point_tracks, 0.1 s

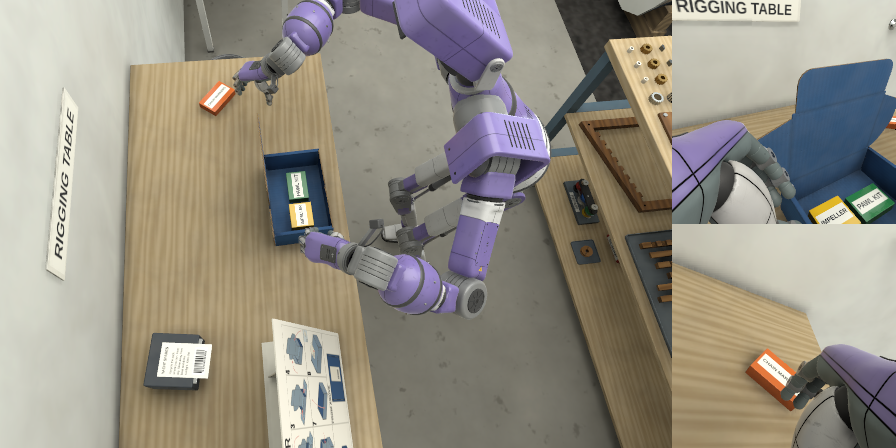R -232 -365 1393, -5 40 92, -91 -39 12, 76, tips 15 2 124, 21 92 125, 4 92 125, -12 93 122. L -30 23 1122, -2 -21 98, 100 8 3, 21, tips 15 -29 124, 21 -65 126, 4 -65 125, -13 -65 121. Base. Camera 2108, 6 -39 -92
0: (249.1, 65.8, 1.283)
1: (268.8, 100.9, 1.387)
2: (238.7, 88.9, 1.398)
3: (0.015, 0.002, 0.124)
4: (0.021, 0.092, 0.125)
5: (0.004, 0.092, 0.125)
6: (-0.012, 0.093, 0.122)
10: (321.6, 246.1, 1.005)
11: (330.9, 233.5, 1.123)
12: (313.2, 232.2, 1.121)
13: (0.015, -0.029, 0.124)
14: (0.021, -0.065, 0.126)
15: (0.004, -0.065, 0.125)
16: (-0.013, -0.065, 0.121)
base: (0.000, 0.000, 0.000)

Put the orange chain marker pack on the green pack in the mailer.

0: (226.8, 60.3, 1.291)
1: (247.3, 96.3, 1.394)
2: (218.5, 82.8, 1.407)
3: (0.015, 0.001, 0.124)
4: (0.021, 0.093, 0.125)
5: (0.004, 0.093, 0.125)
10: (321.6, 246.1, 1.005)
11: (331.0, 233.5, 1.123)
12: (313.1, 232.2, 1.122)
16: (-0.013, -0.066, 0.121)
